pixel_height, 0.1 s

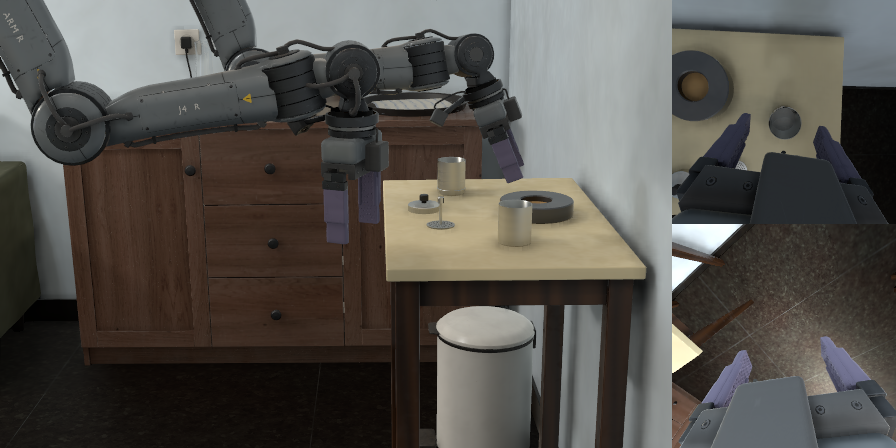R 16 369 1281, 0 100 0, -42 0 -91, 94. L 298 384 1661, 37 92 -7, -20 0 -98, 86. Base. Camera 517, -1 28 96, 100 2 0

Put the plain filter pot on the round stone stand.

R353223148 L518178115499497495500 B500500500
